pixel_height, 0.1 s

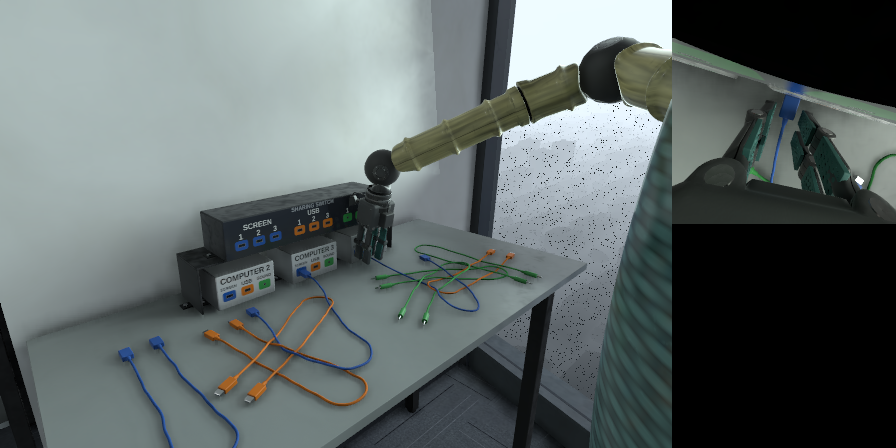R 79 391 992, -12 98 14, 76 0 65, 32. Camera 430, -1 30 95, 100 2 0

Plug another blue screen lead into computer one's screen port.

R371246055501500500499
